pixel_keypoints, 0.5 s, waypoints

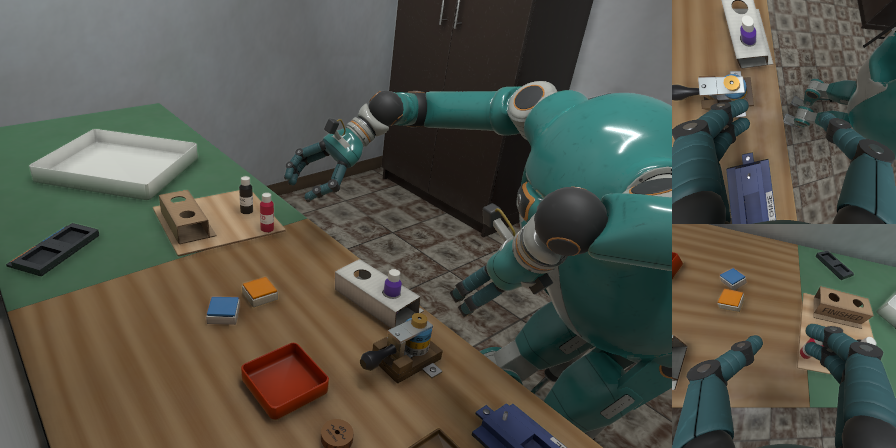R -69 -79 1097, -73 68 -6, -60 -60 53, 47, tips 0 -33 146, 12 32 146, -12 32 147. L 226 94 787, -10 41 90, 89 -37 27, 78, tips 0 48 145, 12 -47 147, -12 -47 147. Base. Camera 630, 5 -86 -51

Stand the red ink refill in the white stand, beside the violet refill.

R482385529444452535430421541t500500500i500500500m500500500 L687551500679576499627614501t500500500i500500500m500500500 B500500500
